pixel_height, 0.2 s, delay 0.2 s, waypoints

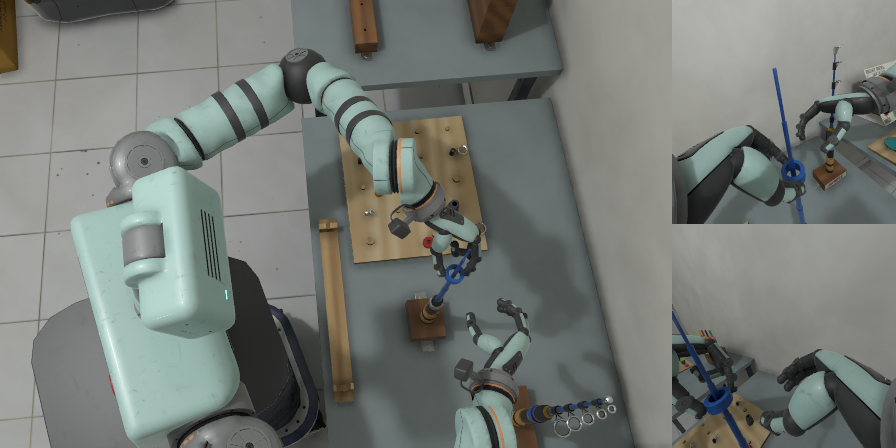R 226 946 202, -29 54 79, 94 0 35, 38, tips 13 14 104, 18 65 105, 3 65 106. L 178 933 266, 1 82 -57, -100 0 -1, 14, tips 14 -21 105, 12 -58 106, 5 -37 57. Base. Camera 1305, 0 94 34, 100 0 0

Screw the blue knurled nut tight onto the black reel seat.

R475318306492495497500t500500500i500500500m500500500 L448278320500500500486t500494499i501506499m500500500 B500499500
